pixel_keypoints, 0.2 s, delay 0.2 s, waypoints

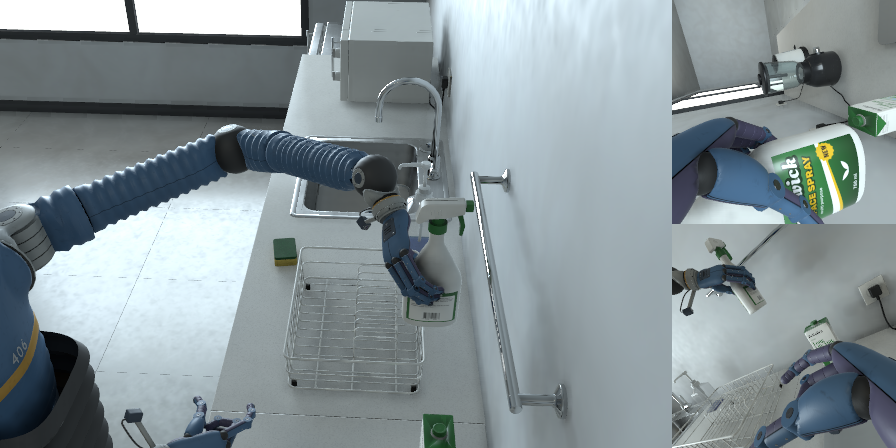R -211 338 1371, 20 -39 90, 98 9 -18, 58, tips 15 -10 141, 15 93 142, 7 34 80, -9 32 70. L 183 114 1366, 72 68 14, 35 -53 78, 60, tips 16 -1 145, 22 -78 143, 6 -75 143, -10 -73 138. Camera 1309, 0 -82 -58

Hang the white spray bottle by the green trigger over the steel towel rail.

R364832500368764500406772501t500500500i500501500m500500499r500500499 L567525498617575494609606502t499468502i498525494m500512496r500508498
